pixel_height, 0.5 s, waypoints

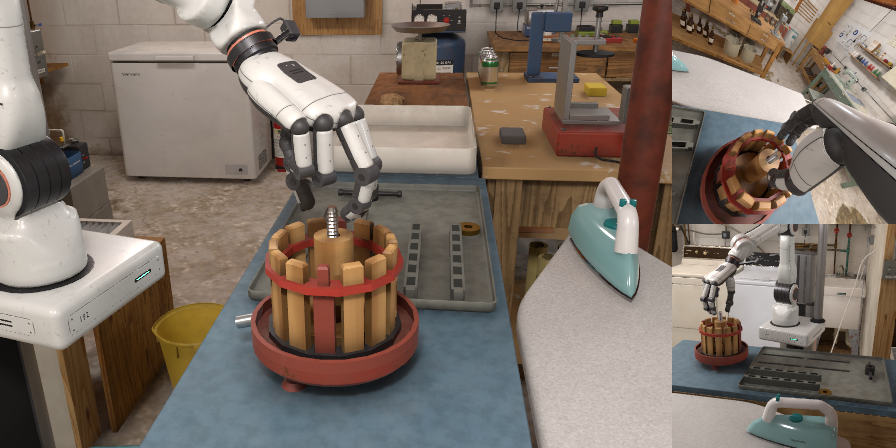R -15 301 819, 8 100 -4, 78 -8 -63, 58, tips 21 27 177, 34 106 178, 9 106 177, -14 56 92, -30 55 84. Base. Camera 538, -1 38 93, 100 2 0

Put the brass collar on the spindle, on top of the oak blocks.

R329200235500500500510t500483502i496519502m498473482r500501502l500500500 B500500500
